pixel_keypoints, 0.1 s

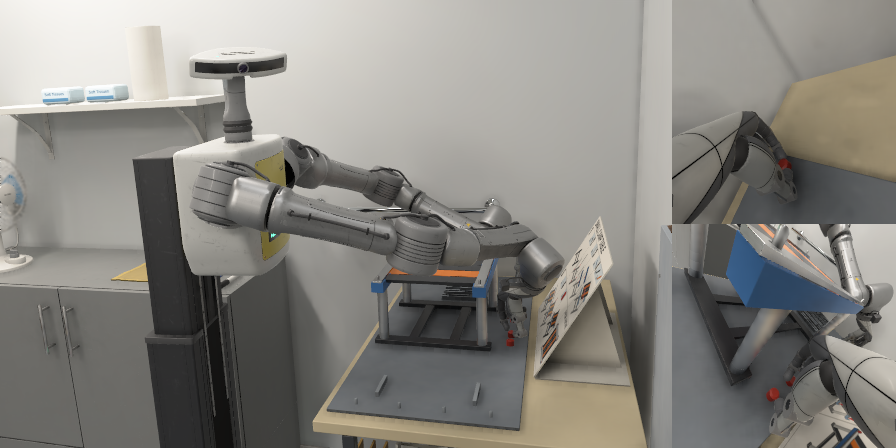R 418 258 1610, 6 97 23, -22 -22 95, 17, tips 16 28 122, 17 74 124, 7 47 80, -11 43 71. L 576 175 2034, 7 97 23, -89 16 -43, 5, tips 17 -36 122, 18 -67 124, 7 -47 80, -11 -44 71. Base. Camera 687, -6 -97 -23

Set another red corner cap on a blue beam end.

R672593501676667503670661499t500500500i500500499m500499500r500500500 L689528500687586501691585499t501492497i501508496m500500496r500500497 B500500500
